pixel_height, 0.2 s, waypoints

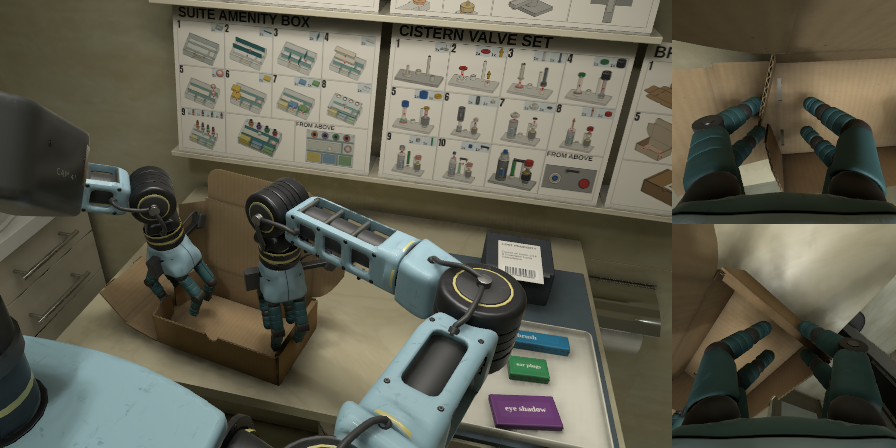R -70 622 653, 0 100 0, 33 0 -94, 27, tips 19 -21 131, 19 22 131, -19 27 133, -19 -19 131. L -244 646 749, 9 99 11, 90 -3 -43, 41, tips 19 28 131, 19 -29 131, -19 -30 131, -19 27 131. Base. Camera 690, 1 55 84, 100 -2 0

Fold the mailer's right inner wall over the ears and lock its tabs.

R282327066500499500484t500500500i500495499m500504500r500500500 L186296044500500500498t500500500i500502500m500502500r500500500 B500500500
